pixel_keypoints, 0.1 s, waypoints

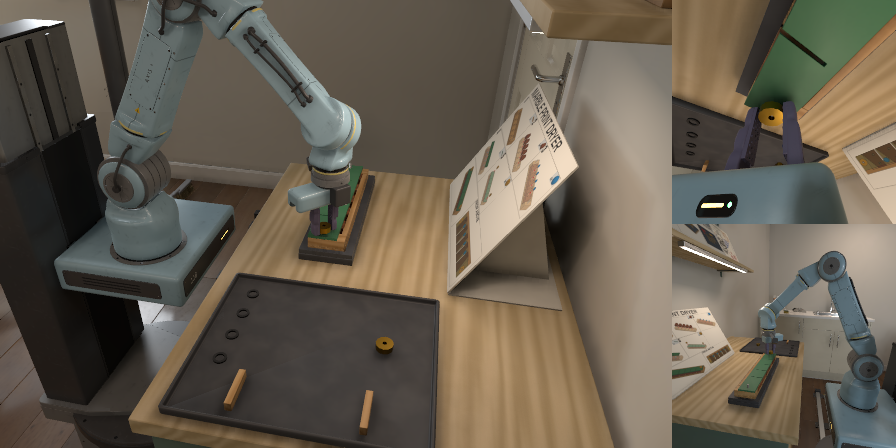R -12 -1 965, -2 85 52, 83 -28 48, 25. Base. Camera 575, 2 -85 -53

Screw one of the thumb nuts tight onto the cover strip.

R495413494489501505499500484 B500500500
